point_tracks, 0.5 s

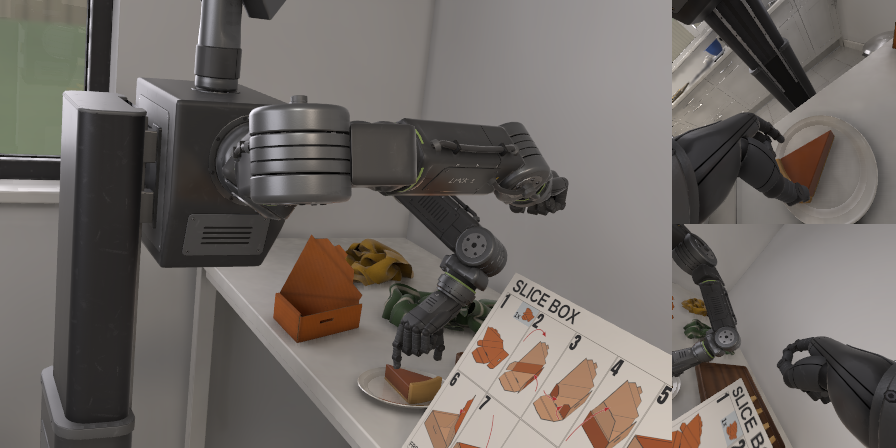R 253 1 1214, 14 76 64, 45 -62 64, 0, tips 28 66 80, 24 92 102, 5 34 53, -8 32 49, -19 32 46. L 133 218 1501, -5 95 32, 89 -10 45, 43, tips 13 -1 105, 13 -77 106, 5 -37 63, -8 -34 55, -18 -33 50. Base. Camera 1469, 10 -97 -23
0: (526.7, 150.0, 1.137)
1: (525.2, 228.6, 1.207)
2: (530.0, 219.2, 1.220)
3: (0.028, 0.066, 0.080)
4: (0.024, 0.092, 0.102)
5: (0.005, 0.034, 0.053)
6: (-0.008, 0.032, 0.049)
7: (-0.019, 0.032, 0.046)
10: (422.6, 288.9, 1.463)
11: (433.0, 354.0, 1.515)
12: (400.0, 360.6, 1.487)
13: (0.013, -0.001, 0.105)
14: (0.013, -0.077, 0.106)
15: (0.005, -0.037, 0.063)
16: (-0.008, -0.034, 0.055)
17: (-0.018, -0.033, 0.050)
base: (0.000, 0.000, 0.000)

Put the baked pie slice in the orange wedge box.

0: (526.9, 150.1, 1.137)
1: (525.3, 228.7, 1.207)
2: (530.1, 219.2, 1.220)
3: (0.027, 0.066, 0.080)
10: (419.4, 312.7, 1.471)
11: (430.2, 376.5, 1.524)
12: (397.1, 383.7, 1.495)
14: (0.013, -0.078, 0.106)
16: (-0.008, -0.034, 0.056)
17: (-0.018, -0.033, 0.051)
